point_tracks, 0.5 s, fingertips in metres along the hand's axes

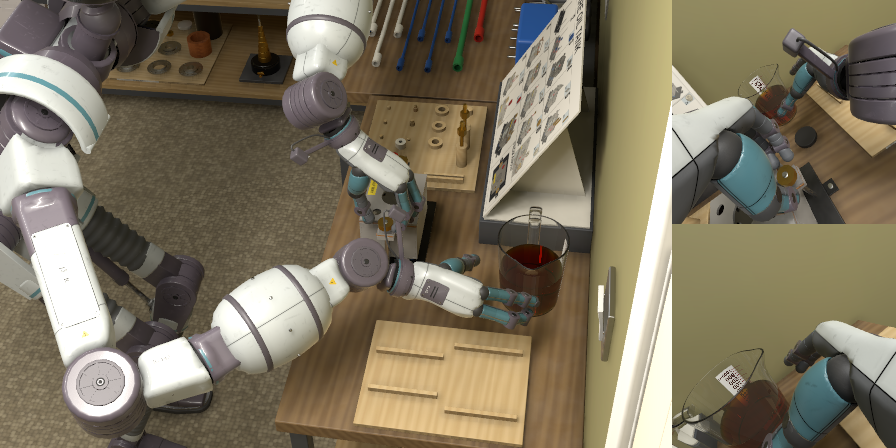R 276 100 1731, 73 -5 68, 60 52 -61, 116, tips 22 -11 153, 30 126 155, 6 126 154. L 84 -11 1801, 7 71 70, -95 -16 25, 34, tips 21 -31 153, 34 -85 155, 9 -86 154. Base. Camera 2238, -7 -71 -70
0: (451.8, 288.5, 1.649)
1: (470.9, 260.1, 1.772)
2: (526.9, 305.3, 1.690)
3 thumb: (0.022, -0.011, 0.153)
4 index: (0.030, 0.126, 0.155)
5 middle: (0.006, 0.126, 0.154)
10: (380.5, 165.1, 1.717)
11: (368.2, 214.2, 1.808)
12: (397.9, 219.0, 1.794)
13 thumb: (0.021, -0.031, 0.153)
14 index: (0.034, -0.085, 0.155)
15 middle: (0.009, -0.086, 0.154)
base: (0.000, 0.000, 0.000)

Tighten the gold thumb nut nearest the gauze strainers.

0: (451.7, 288.6, 1.649)
1: (470.7, 260.2, 1.772)
2: (526.9, 305.5, 1.689)
3 thumb: (0.021, -0.010, 0.153)
4 index: (0.030, 0.127, 0.155)
5 middle: (0.006, 0.127, 0.154)
10: (380.8, 166.9, 1.721)
11: (369.6, 215.9, 1.811)
12: (397.1, 220.4, 1.798)
13 thumb: (0.021, -0.033, 0.153)
14 index: (0.034, -0.081, 0.155)
15 middle: (0.009, -0.083, 0.154)
